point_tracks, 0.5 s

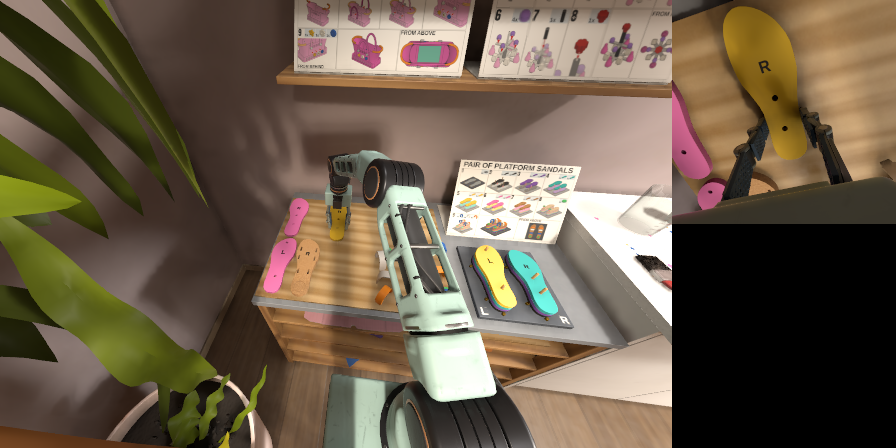R 10 -1 954, 0 69 72, 99 9 -8, 56. Base. Camera 714, 0 -70 -72
0: (337.7, 200.8, 0.867)
1: (328.3, 222.0, 0.957)
2: (346.3, 223.6, 0.951)
base: (0.000, 0.000, 0.000)

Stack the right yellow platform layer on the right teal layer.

0: (337.7, 200.4, 0.866)
1: (329.5, 221.7, 0.955)
2: (345.2, 223.1, 0.950)
